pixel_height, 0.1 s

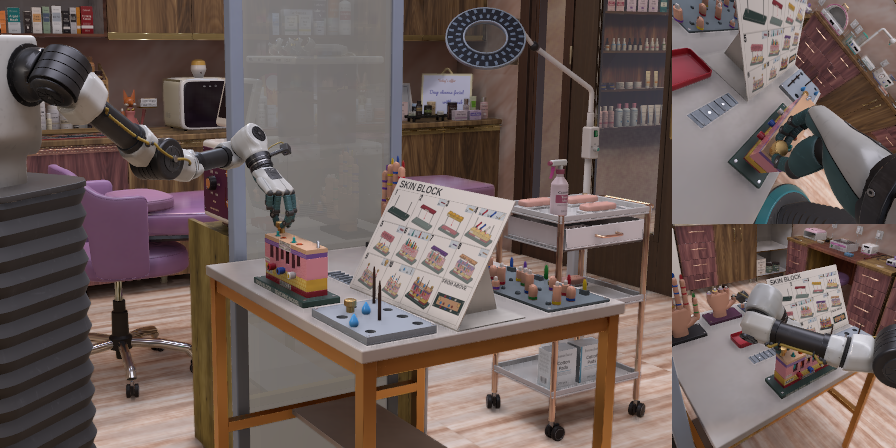R -136 431 2255, 0 100 0, 67 0 -74, 19, tips 16 29 124, 24 63 125, 7 63 125, -10 43 56, -22 42 51. Base. Camera 588, 0 19 98, 100 0 0

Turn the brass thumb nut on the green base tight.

R280221157500514500485t501520493i498491497m500491496r500500500l500500500 B500500500
